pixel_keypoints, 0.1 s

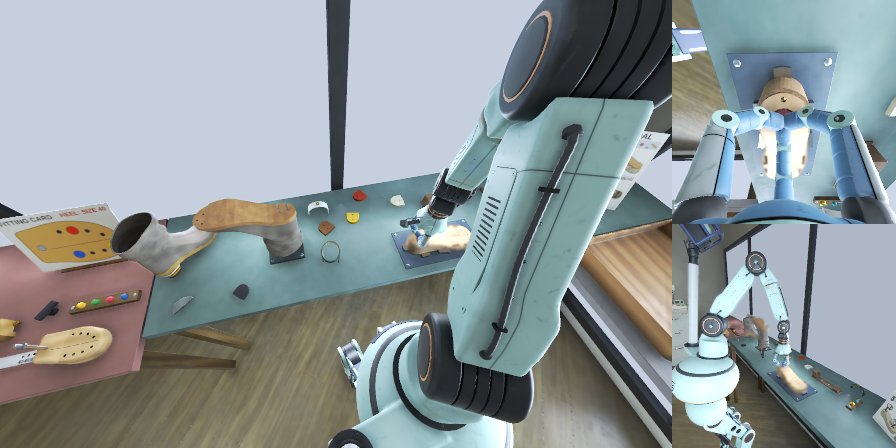R 282 47 749, 0 55 84, 31 -80 52, 0, tips 0 -7 132, 6 3 133, -6 3 133. Base. Camera 717, 0 -55 -84

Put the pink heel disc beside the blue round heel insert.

R596490505582527499583515508t500516488i478488479m522488479 B500500500
